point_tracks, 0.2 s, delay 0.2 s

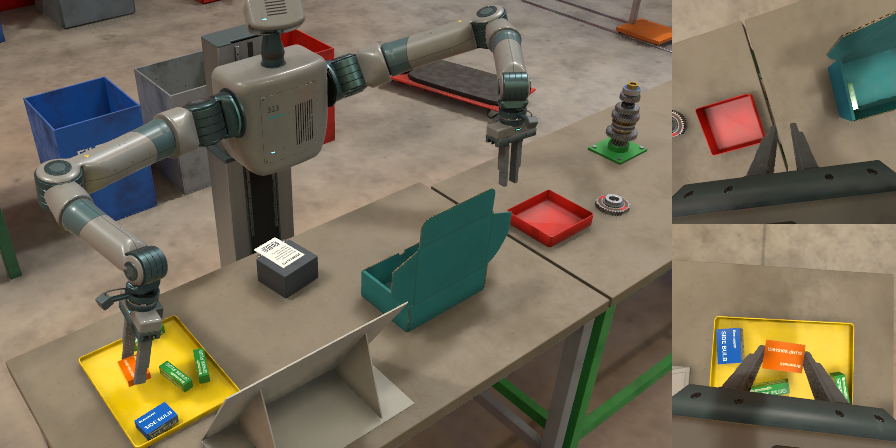R -440 310 1638, -21 87 44, -52 -48 70, 69. L 458 -119 2002, 6 86 50, -87 29 -40, 24. Base. Camera 1266, -1 -82 -57
0: (138.0, 320.7, 1.585)
1: (139.8, 378.5, 1.606)
2: (126.1, 353.3, 1.669)
10: (509.9, 136.8, 1.941)
11: (500.8, 180.5, 1.993)
12: (513.8, 176.0, 2.011)
base: (0.000, 0.000, 0.000)

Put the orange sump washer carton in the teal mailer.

0: (183.9, 283.2, 1.589)
1: (190.2, 339.9, 1.615)
2: (168.0, 322.6, 1.660)
10: (509.9, 136.7, 1.941)
11: (500.8, 180.5, 1.993)
12: (513.9, 176.0, 2.011)
